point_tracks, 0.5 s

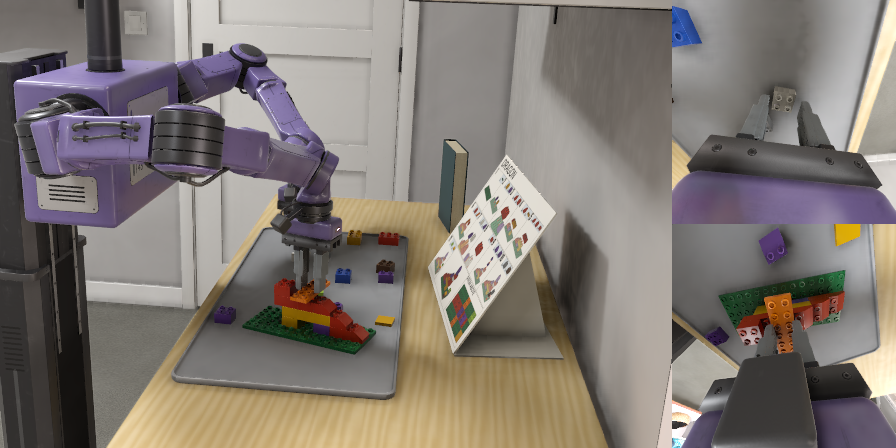R -45 104 1476, -3 95 31, 91 16 -39, 25. L -78 38 1837, -4 95 31, -91 -16 39, 42. Base. Camera 655, 3 -95 -31
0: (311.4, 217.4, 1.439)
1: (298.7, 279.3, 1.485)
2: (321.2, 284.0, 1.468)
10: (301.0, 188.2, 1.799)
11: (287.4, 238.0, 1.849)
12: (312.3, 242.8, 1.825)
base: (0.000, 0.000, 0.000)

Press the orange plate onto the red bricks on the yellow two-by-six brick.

0: (310.7, 222.2, 1.442)
1: (304.2, 285.3, 1.483)
2: (314.2, 287.4, 1.475)
10: (301.0, 188.2, 1.799)
11: (287.5, 238.0, 1.849)
12: (312.3, 242.8, 1.825)
